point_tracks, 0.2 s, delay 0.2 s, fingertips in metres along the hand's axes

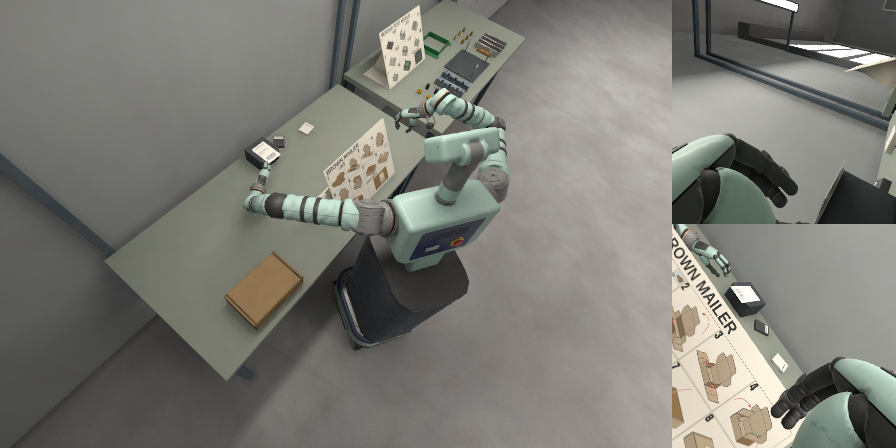R 272 -388 1309, -9 46 88, -87 -47 15, 28, tips 12 19 104, 17 59 105, 4 60 105. L -317 -244 1444, -16 -49 86, -39 83 41, 24, tips 12 -21 105, 17 -58 105, 3 -57 105. Base. Camera 2045, 11 -48 -87
0: (410.8, 104.3, 1.203)
1: (407.2, 130.0, 1.305)
2: (396.6, 125.1, 1.312)
3 thumb: (0.012, 0.019, 0.104)
4 index: (0.017, 0.059, 0.105)
5 middle: (0.004, 0.060, 0.105)
10: (263.6, 178.6, 1.341)
11: (263.0, 172.9, 1.453)
12: (265.9, 164.2, 1.435)
13 thumb: (0.012, -0.021, 0.105)
14 index: (0.017, -0.058, 0.105)
15 middle: (0.003, -0.057, 0.105)
base: (0.000, 0.000, 0.000)

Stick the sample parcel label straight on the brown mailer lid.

0: (410.8, 104.3, 1.203)
1: (407.2, 130.0, 1.305)
2: (396.5, 125.1, 1.313)
3 thumb: (0.013, 0.019, 0.104)
4 index: (0.017, 0.060, 0.105)
10: (266.4, 177.6, 1.364)
11: (268.0, 171.9, 1.477)
12: (268.3, 162.7, 1.455)
14 index: (0.017, -0.058, 0.106)
